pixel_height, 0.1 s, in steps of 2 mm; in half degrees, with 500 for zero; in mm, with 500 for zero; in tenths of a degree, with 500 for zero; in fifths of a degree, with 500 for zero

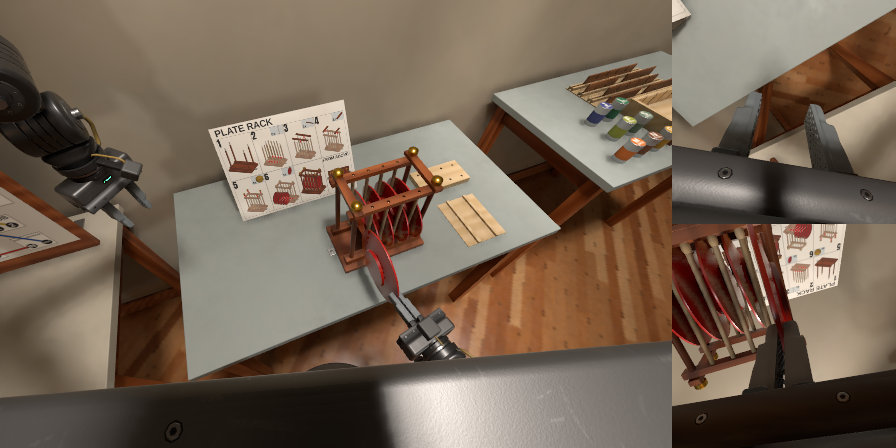R 137 608 207, -52 9 85, -85 -2 -52, 4. L -412 447 330, 0 100 0, -38 1 -92, 40. Base. Head -4 56. Camera 1539, 0 83 56, 100 0 0

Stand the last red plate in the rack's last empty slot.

R387280467502500501496 L134211546 B500500500 E501500
